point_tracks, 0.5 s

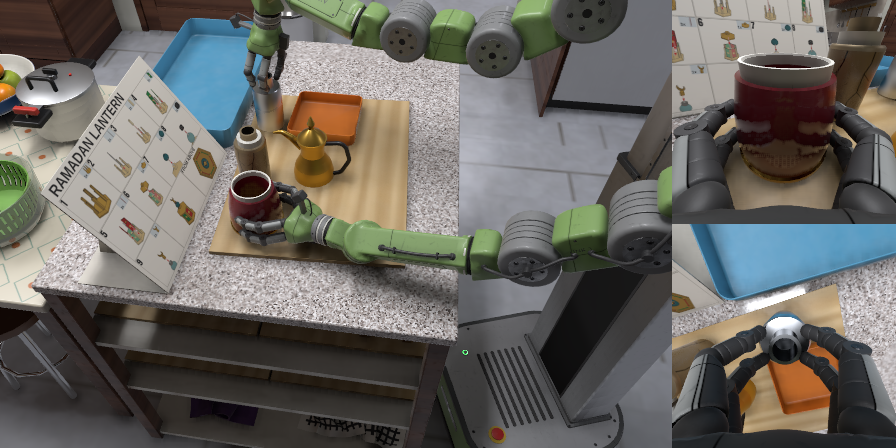R -171 -351 1282, -14 60 79, 38 -70 60, 37, tips 18 -27 146, 18 26 146, -18 26 147, -18 -26 146. L -162 -32 1133, -85 -27 45, 50 -66 56, 100, tips 18 58 148, 18 -58 147, -18 -59 147, -18 59 147. Base. Camera 879, -2 -66 -75
0: (265.8, 33.4, 1.187)
1: (258.3, 83.8, 1.265)
2: (269.3, 71.1, 1.299)
3: (0.018, -0.027, 0.146)
4: (0.018, 0.026, 0.146)
5: (-0.018, 0.026, 0.147)
6: (-0.018, -0.026, 0.146)
10: (305.6, 222.9, 1.080)
11: (274.7, 190.3, 1.167)
12: (242.0, 226.3, 1.099)
13: (0.018, 0.058, 0.148)
14: (0.018, -0.058, 0.147)
15: (-0.018, -0.059, 0.147)
16: (-0.018, 0.059, 0.147)
base: (0.000, 0.000, 0.000)

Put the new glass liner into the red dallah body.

0: (265.8, 33.4, 1.187)
1: (259.7, 82.1, 1.269)
2: (268.0, 72.6, 1.295)
3: (0.018, -0.019, 0.146)
4: (0.018, 0.019, 0.146)
5: (-0.018, 0.017, 0.147)
6: (-0.018, -0.019, 0.146)
10: (305.4, 222.7, 1.080)
11: (272.7, 192.3, 1.163)
12: (244.0, 223.8, 1.104)
13: (0.018, 0.027, 0.147)
14: (0.019, -0.005, 0.139)
15: (-0.017, -0.005, 0.139)
16: (-0.018, -0.001, 0.137)
